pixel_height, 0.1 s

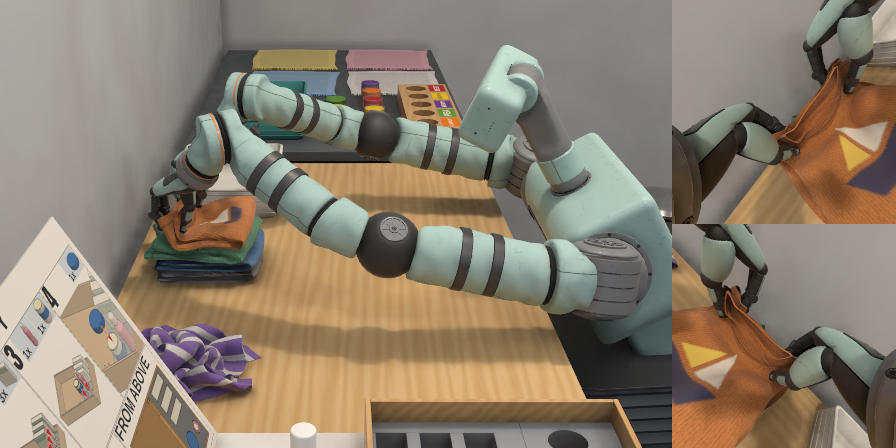R -242 572 1421, -1 99 -16, -98 -4 -17, 5, tips 13 31 104, 17 49 105, 3 48 106. L -251 571 1314, 1 99 16, 95 4 -30, 4, tips 15 -32 105, 18 -49 106, 4 -48 105. Base. Camera 662, 0 40 92, 100 0 0

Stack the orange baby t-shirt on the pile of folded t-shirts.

R189200091498500509514t499493500i500505500m500506499 L174225091503501509510t497506500i500497500m500496500 B500500500
